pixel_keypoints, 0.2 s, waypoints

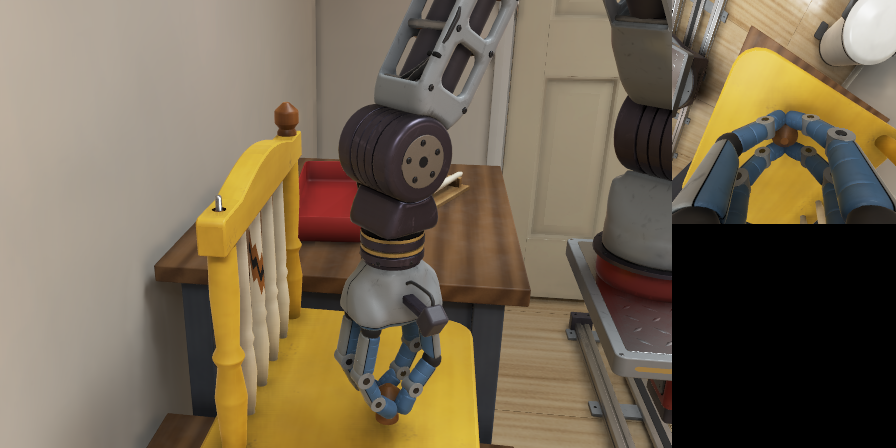R 53 170 703, 1 93 37, -91 16 -38, 0, tips 20 -4 146, 18 9 147, -18 8 145, -18 -6 147. Base. Camera 1191, 0 -93 -36

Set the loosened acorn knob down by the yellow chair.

R556619512561771509542776512t498508496i500486494m500489495r500513493 B500500500
